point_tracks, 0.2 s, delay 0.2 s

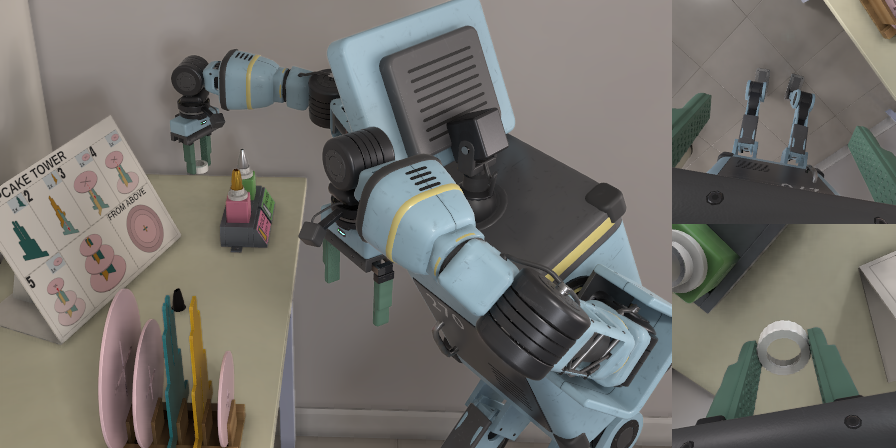R -304 -133 2107, 0 86 51, -56 42 -72, 38. L 27 96 1309, -1 86 51, -54 -43 72, 110. Base. Camera 1096, 0 -86 -51
0: (193.6, 113.1, 2.046)
1: (206.4, 158.2, 2.128)
2: (189.0, 168.0, 2.086)
10: (356.3, 217.6, 1.248)
11: (329.5, 270.7, 1.356)
12: (382.0, 316.7, 1.262)
base: (0.000, 0.000, 0.000)

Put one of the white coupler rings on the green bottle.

0: (208.1, 85.2, 2.019)
1: (219.3, 132.1, 2.100)
2: (204.6, 141.3, 2.060)
10: (356.3, 217.4, 1.248)
11: (329.5, 270.6, 1.356)
12: (382.0, 316.5, 1.262)
